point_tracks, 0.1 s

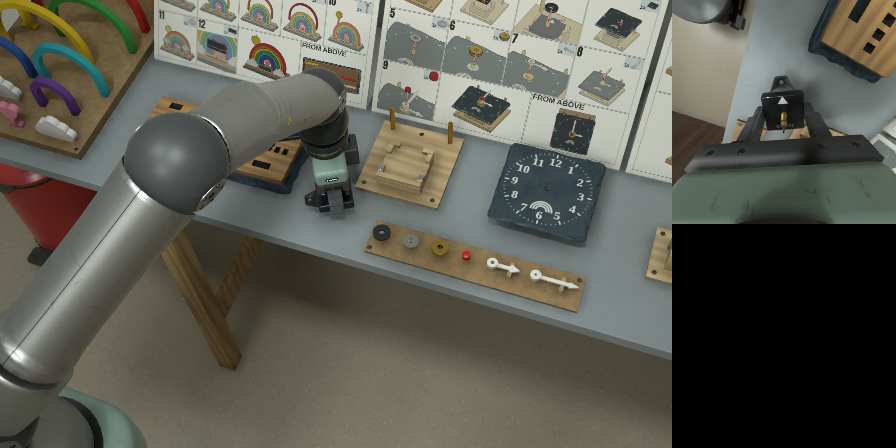R -3 -53 1345, 10 54 84, -13 -83 54, 55. Camera 1150, -9 -53 -84
0: (324.9, 142.3, 1.244)
1: (336.4, 209.1, 1.324)
2: (330.1, 170.4, 1.365)

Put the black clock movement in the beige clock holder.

0: (329.3, 133.5, 1.233)
1: (337.0, 199.0, 1.316)
2: (337.7, 164.7, 1.351)
